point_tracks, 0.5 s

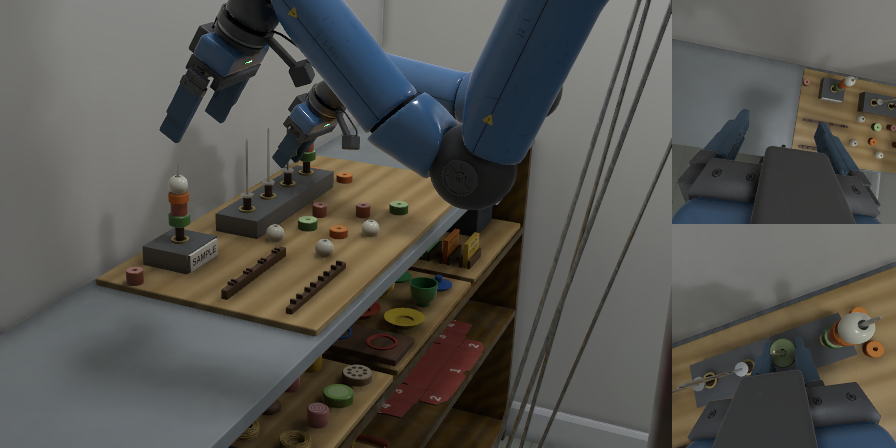R -87 -123 1838, -50 62 60, 57 -29 77, 30. L -175 -132 1279, -47 72 50, 42 -32 85, 94. Base. Camera 651, 2 -93 -36
0: (319.8, 108.7, 1.766)
1: (278.5, 157.9, 1.819)
2: (295.2, 151.4, 1.857)
10: (236.1, 40.0, 1.218)
11: (218.9, 107.8, 1.327)
12: (170.0, 128.7, 1.230)
base: (0.000, 0.000, 0.000)

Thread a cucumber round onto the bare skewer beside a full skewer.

0: (320.0, 111.2, 1.768)
1: (276.3, 161.8, 1.814)
2: (298.4, 153.4, 1.865)
10: (235.3, 40.0, 1.219)
11: (218.2, 107.9, 1.328)
12: (169.2, 128.8, 1.231)
